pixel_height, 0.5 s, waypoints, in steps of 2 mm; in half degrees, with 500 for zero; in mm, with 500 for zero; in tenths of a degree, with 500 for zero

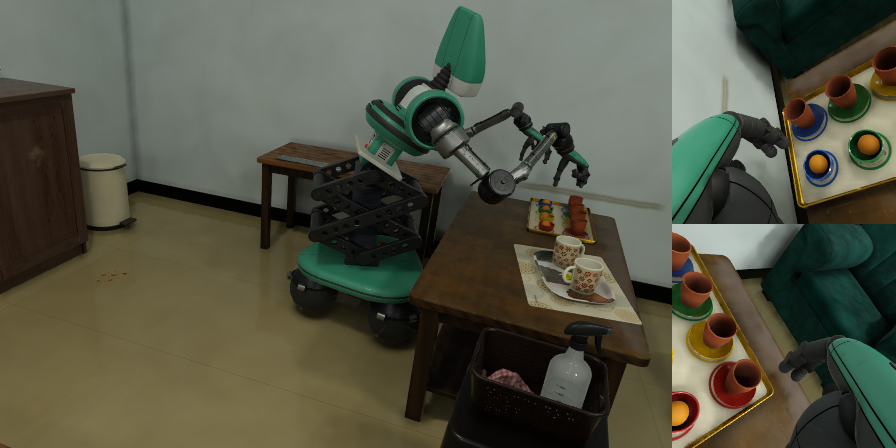R 884 502 1779, 0 100 0, 98 0 18, 83, tips 15 -2 125, 24 96 126, 7 96 126, -10 40 66, -22 39 59. L 880 504 2123, 0 100 1, -99 0 17, 83, tips 15 2 125, 24 -96 126, 7 -96 126, -10 -40 66, -21 -39 60. Base. Camera 1183, 3 38 93, 100 -8 0

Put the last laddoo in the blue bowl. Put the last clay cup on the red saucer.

done
